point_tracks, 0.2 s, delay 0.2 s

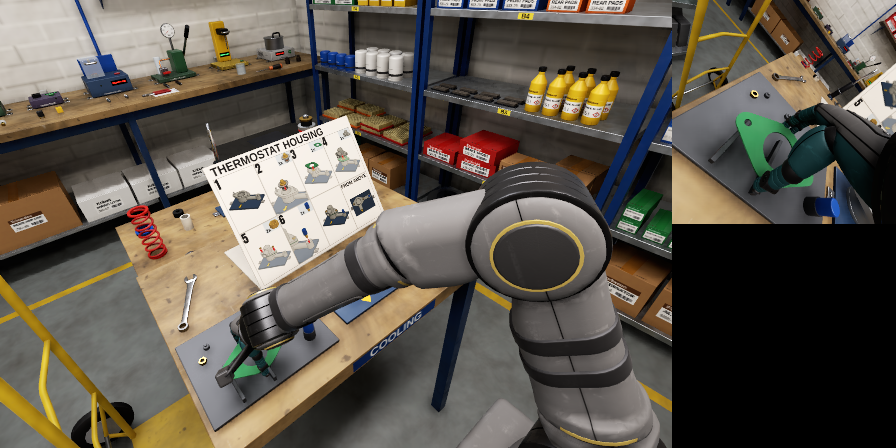R -148 230 616, 6 80 59, -63 -43 65, 74, tips 12 -4 104, 18 83 105, 3 84 105. Base. Camera 583, -6 -80 -59
0: (236.1, 308.1, 0.545)
1: (264.9, 371.6, 0.585)
2: (239.8, 335.7, 0.647)
3: (0.012, -0.004, 0.104)
4: (0.018, 0.083, 0.105)
5: (0.003, 0.084, 0.105)
base: (0.000, 0.000, 0.000)

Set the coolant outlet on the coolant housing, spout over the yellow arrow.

0: (278.4, 249.4, 0.583)
1: (300.5, 310.6, 0.627)
2: (278.0, 286.4, 0.680)
3: (0.012, 0.001, 0.105)
4: (0.018, 0.079, 0.106)
5: (0.003, 0.082, 0.105)
